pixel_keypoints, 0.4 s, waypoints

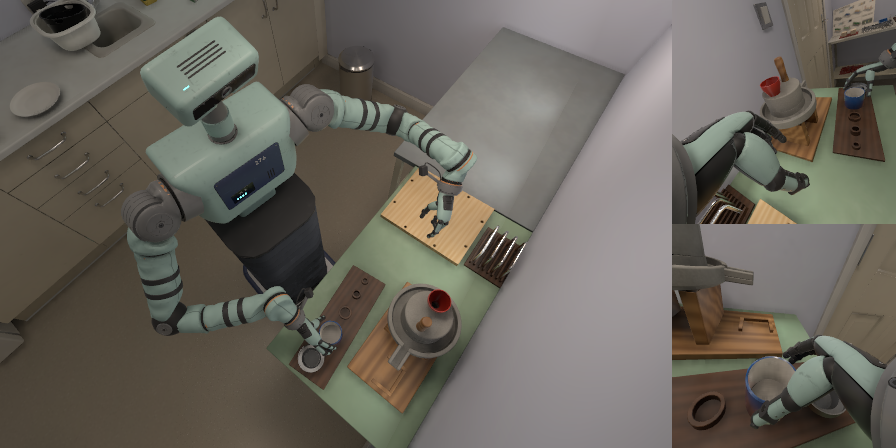R -25 326 980, 53 21 82, 33 84 -43, 80, tips 13 -7 104, 18 86 105, 4 86 105. L 259 4 940, -37 48 80, -20 -88 44, 34, tips 13 -7 104, 13 -71 105, 6 -36 62. Base. Camera 1876, -4 -44 -90

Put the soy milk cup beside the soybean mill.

R469664514487634514499687511t500500500i500500500m500500500 L616468499586486501593515497t500500500i500500500m500500500 B500500500
